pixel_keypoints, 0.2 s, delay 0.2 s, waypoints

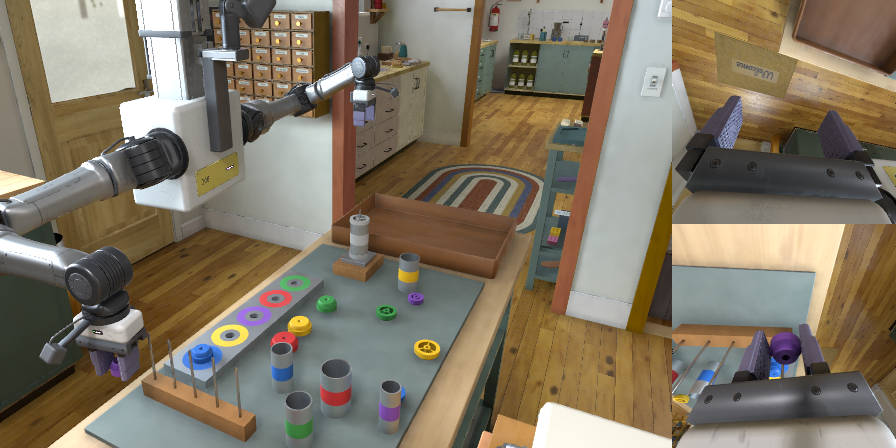R -367 239 864, -1 92 40, -96 -11 24, 37. L 98 -358 1760, 0 92 40, -36 37 -86, 94. Base. Camera 1513, 0 -92 -40

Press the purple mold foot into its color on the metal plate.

R288540508311637510288630507 L528290500 B500500500
